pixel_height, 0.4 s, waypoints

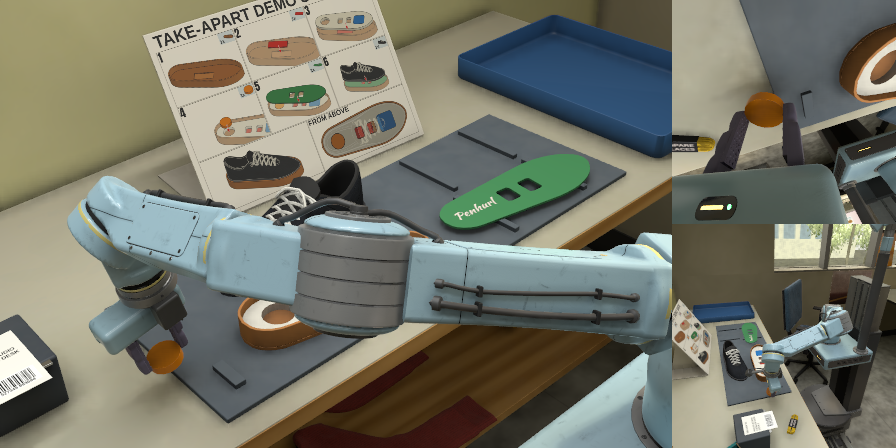R -237 747 884, 16 98 13, 75 -21 62, 42. Base. Camera 812, -3 56 83, 100 6 0

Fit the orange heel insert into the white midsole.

R259288081490508515490 B500500500
